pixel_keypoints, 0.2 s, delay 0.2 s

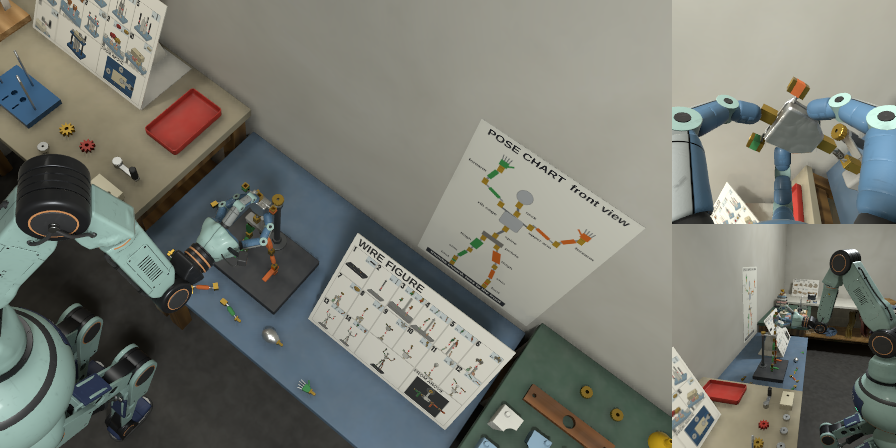R -162 -43 1320, 67 -67 30, -5 37 93, 50, tips 0 -32 134, 30 15 137, -30 15 137. Base. Camera 2192, 9 -44 -89

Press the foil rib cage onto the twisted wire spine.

R375532497416464499418482495t500500500i500500501m501500501
